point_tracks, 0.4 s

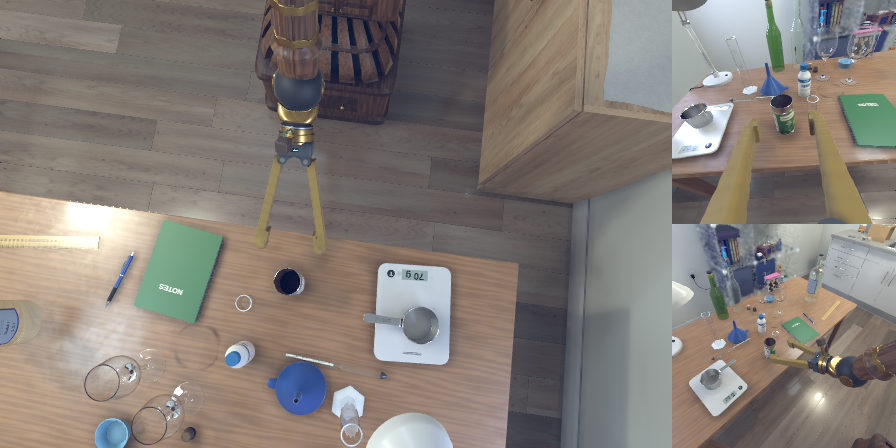R -96 38 917, -8 93 36, -100 -10 2, 99. Camera 1025, 0 -16 -99
0: (292.8, 186.7, 0.875)
1: (318.0, 243.6, 0.916)
2: (262.2, 238.2, 0.918)

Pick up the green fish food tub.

0: (291.7, 214.8, 0.908)
1: (310.9, 268.1, 0.949)
2: (267.4, 263.9, 0.950)
